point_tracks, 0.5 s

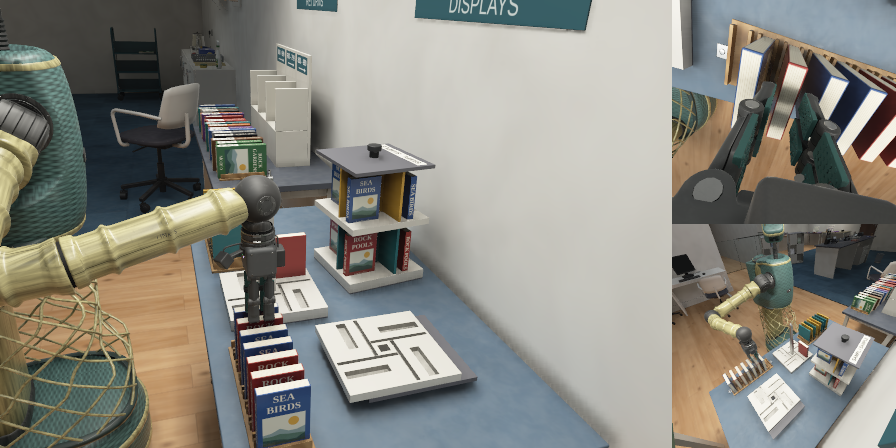R -152 167 1025, -4 92 39, 31 38 -87, 27. Base. Camera 725, 4 -92 -39
0: (257.4, 252.6, 0.978)
1: (256.4, 300.7, 1.045)
2: (260.7, 313.0, 1.005)
base: (0.000, 0.000, 0.000)

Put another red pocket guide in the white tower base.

0: (258.1, 267.3, 0.988)
1: (257.2, 314.1, 1.055)
2: (261.3, 326.8, 1.014)
